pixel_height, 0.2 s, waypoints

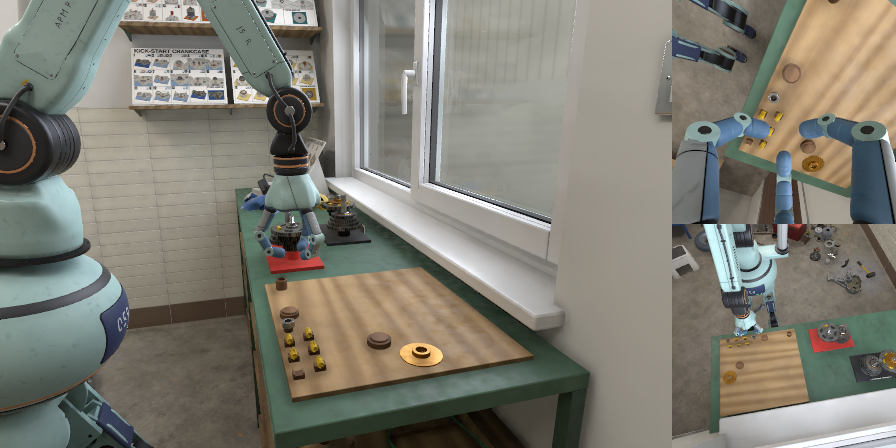R -77 250 730, 0 100 1, 98 -1 21, 36, tips 0 -26 133, 23 13 133, -23 13 132. Base. Camera 403, 0 26 97, 100 2 0

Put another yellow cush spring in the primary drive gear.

R301273141499502500499t500500500i500500500m501500500 B500500500
